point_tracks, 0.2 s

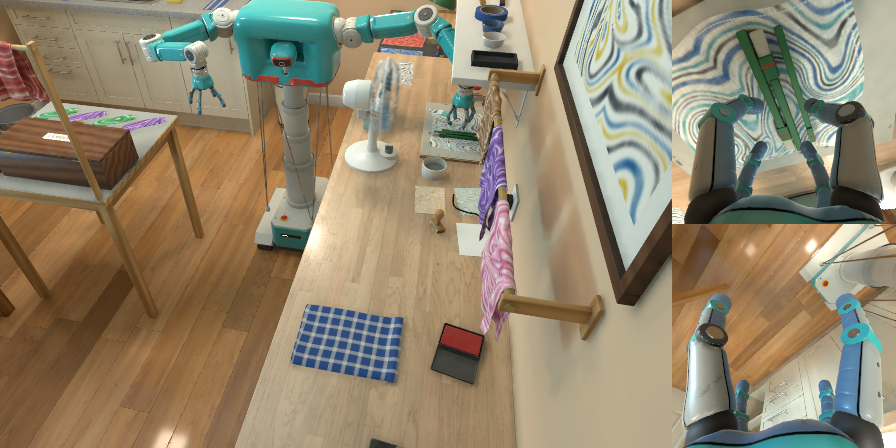R -529 -496 1963, 1 73 68, 98 14 -16, 126, tips 0 -73 123, 72 0 123, 0 72 123, -72 0 123. L 493 -409 1913, 1 73 68, 24 66 -71, 60, tips 0 36 123, 36 0 123, 0 -37 123, -36 0 123. Base. Camera 2011, -1 -73 -69
0: (200.2, 74.5, 1.881)
1: (189.6, 100.3, 1.975)
2: (222.8, 103.9, 1.951)
3: (0.000, -0.073, 0.123)
4: (0.072, 0.000, 0.123)
5: (0.000, 0.072, 0.123)
6: (-0.072, 0.000, 0.123)
10: (463.6, 92.9, 1.831)
11: (462.7, 125.6, 1.884)
12: (454.2, 115.6, 1.941)
13: (0.000, 0.036, 0.123)
14: (0.036, 0.000, 0.123)
15: (0.000, -0.037, 0.123)
16: (-0.036, 0.000, 0.123)
base: (0.000, 0.000, 0.000)

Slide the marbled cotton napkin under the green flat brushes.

0: (200.2, 74.5, 1.881)
1: (189.5, 100.2, 1.975)
2: (222.8, 103.8, 1.951)
10: (463.8, 91.5, 1.821)
11: (461.4, 124.6, 1.874)
12: (455.8, 114.2, 1.932)
14: (0.037, 0.000, 0.123)
16: (-0.037, 0.000, 0.123)
